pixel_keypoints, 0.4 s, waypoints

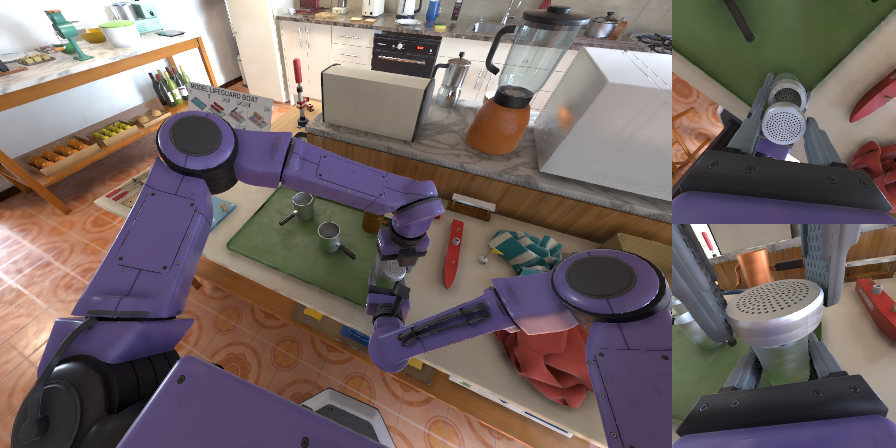R 135 134 654, 13 -55 82, 99 10 -9, 60. L 137 102 575, 0 65 76, 99 -9 8, 57. Base. Camera 631, 0 -66 -75

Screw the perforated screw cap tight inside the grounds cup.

R550628500536570499561575500 L563508532567551526540556528 B501500501
